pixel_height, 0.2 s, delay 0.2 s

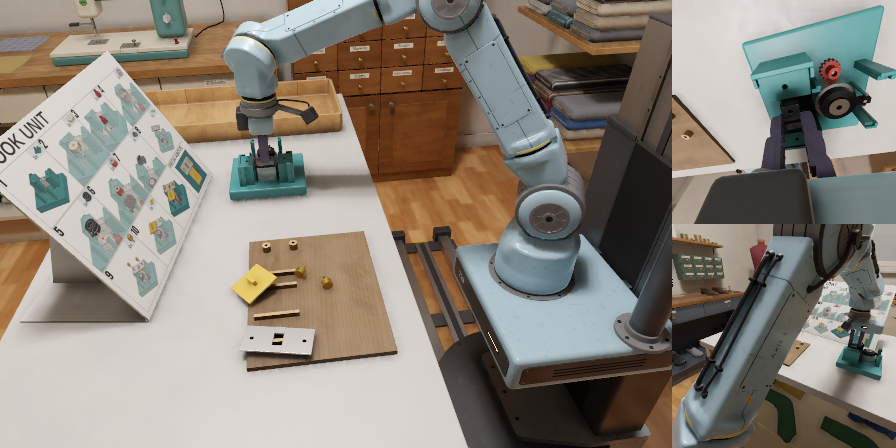R -149 459 864, -2 100 -1, -10 0 99, 17. Camera 542, -2 59 81, 100 3 0

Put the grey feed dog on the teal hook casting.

R264157076500500500496
